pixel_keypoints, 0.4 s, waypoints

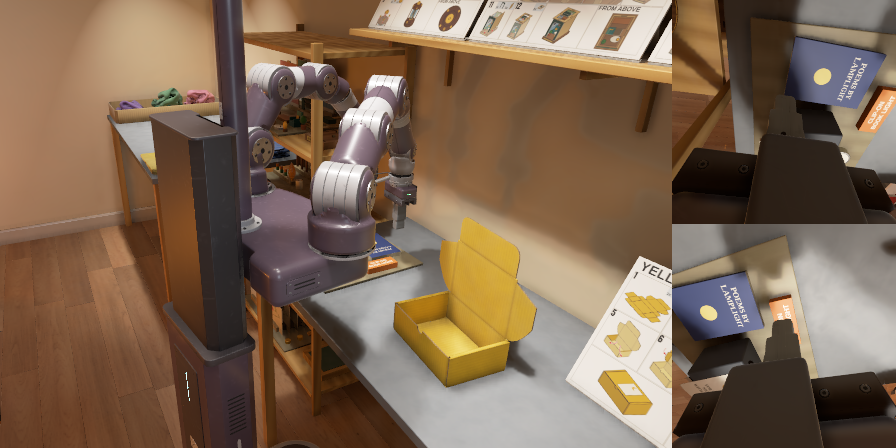R 180 0 1532, 0 92 40, 43 36 -83, 0. L 83 -73 1698, -1 92 40, 44 37 -82, 0. Base. Camera 756, 2 -92 -40

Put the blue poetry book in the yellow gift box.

R563440497558496500564502495 L526409497528466495523462500 B514514509
